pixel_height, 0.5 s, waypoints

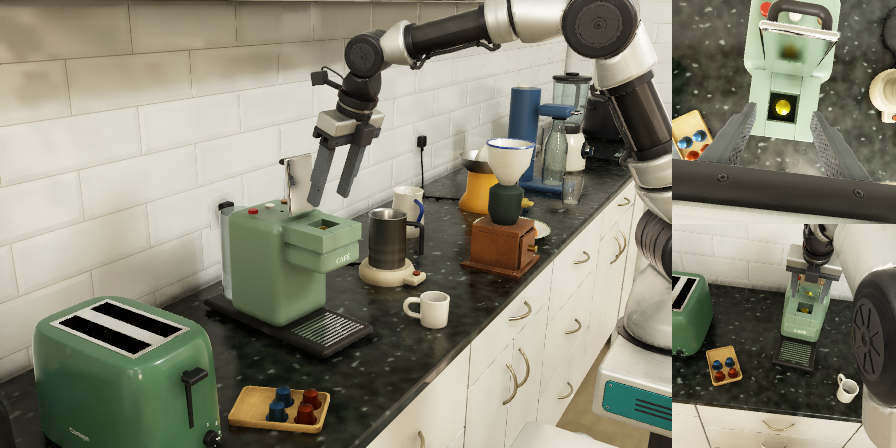R -12 331 1191, -26 94 23, 66 0 75, 70. Camera 631, 0 31 95, 100 0 0

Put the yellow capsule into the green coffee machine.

R339158369500500500510
